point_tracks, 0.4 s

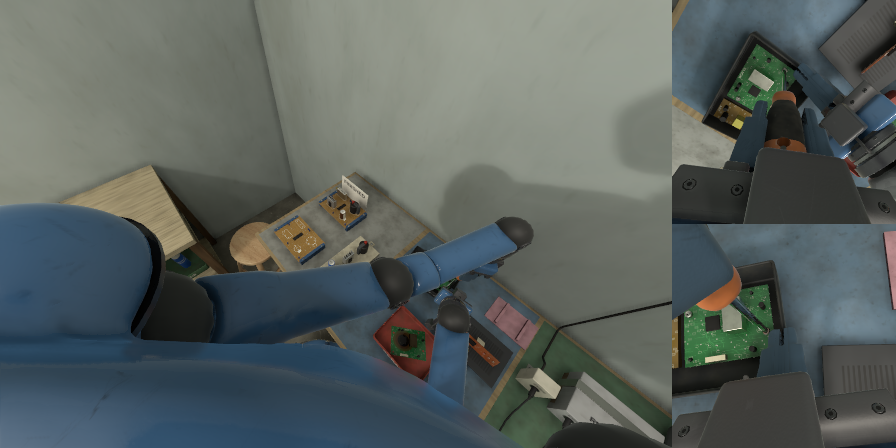R 402 243 775, 45 -1 89, 75 55 -37, 2. L 401 147 695, 0 57 82, -28 79 -55, 33. Base. Camera 1622, 0 -56 -83
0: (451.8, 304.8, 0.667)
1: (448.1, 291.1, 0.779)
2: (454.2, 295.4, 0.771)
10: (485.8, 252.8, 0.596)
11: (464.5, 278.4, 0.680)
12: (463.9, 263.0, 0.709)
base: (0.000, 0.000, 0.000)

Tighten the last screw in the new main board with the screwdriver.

0: (451.8, 304.8, 0.668)
1: (448.4, 291.3, 0.779)
2: (453.8, 295.2, 0.771)
10: (485.5, 252.9, 0.600)
11: (458.5, 272.8, 0.694)
12: (469.7, 268.0, 0.703)
